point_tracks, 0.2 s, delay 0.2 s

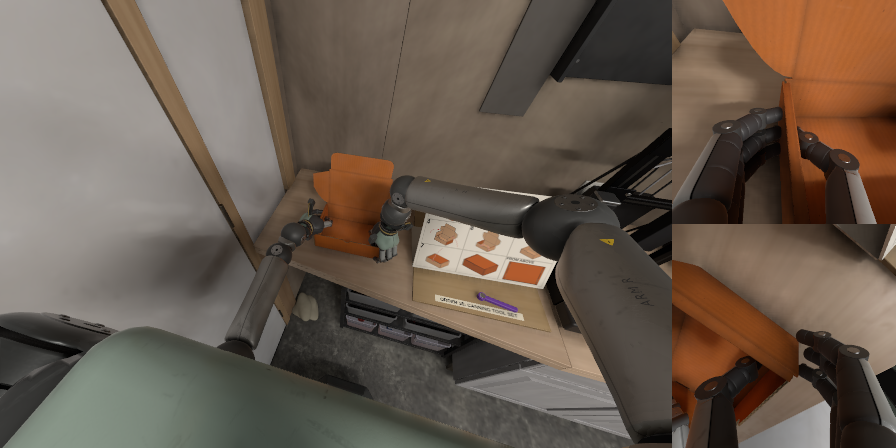R 149 93 797, -5 54 84, 43 77 -47, 43, tips 0 -30 146, 23 23 147, 0 31 147, -23 22 146. L -53 -24 901, 33 -24 91, 93 25 -27, 4, tips 0 13 143, 23 -9 145, 0 -9 144, -23 -8 143. Base. Camera 718, 0 -64 -76
0: (385.0, 231.8, 0.697)
1: (372.4, 241.8, 0.812)
2: (381.7, 256.5, 0.782)
3: (0.000, -0.030, 0.146)
4: (0.023, 0.023, 0.147)
5: (0.000, 0.031, 0.147)
6: (-0.023, 0.022, 0.146)
10: (308.8, 224.6, 0.792)
11: (324.6, 217.8, 0.898)
12: (319.2, 216.4, 0.905)
13: (0.000, 0.013, 0.143)
14: (0.023, -0.009, 0.145)
15: (0.000, -0.009, 0.144)
16: (-0.023, -0.008, 0.143)
base: (0.000, 0.000, 0.000)

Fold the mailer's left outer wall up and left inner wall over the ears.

0: (384.5, 232.6, 0.693)
1: (370.0, 238.3, 0.815)
2: (382.7, 258.2, 0.779)
3: (0.000, -0.045, 0.145)
4: (0.023, 0.033, 0.147)
5: (0.000, 0.039, 0.147)
6: (-0.023, 0.032, 0.147)
10: (309.9, 228.7, 0.804)
11: (324.4, 220.4, 0.910)
12: (319.9, 219.3, 0.916)
13: (0.000, -0.012, 0.128)
14: (0.023, 0.003, 0.140)
15: (0.000, 0.002, 0.140)
16: (-0.023, 0.001, 0.140)
